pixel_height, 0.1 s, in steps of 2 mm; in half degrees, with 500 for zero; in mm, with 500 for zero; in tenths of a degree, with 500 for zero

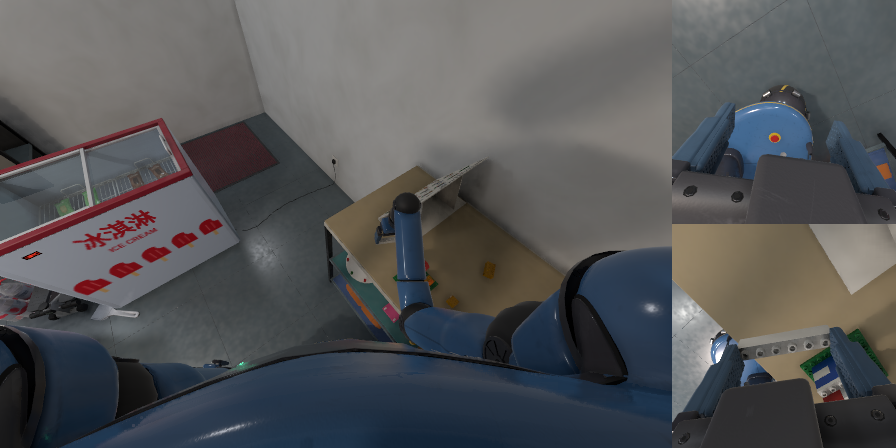R 204 746 421, -1 100 7, 99 0 15, 88. L -459 1081 -32, 0 100 0, 6 0 100, 94. Base. Camera 1732, 0 84 54, 100 0 0

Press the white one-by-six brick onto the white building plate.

R399244497500481499489 L219378326 B500500500
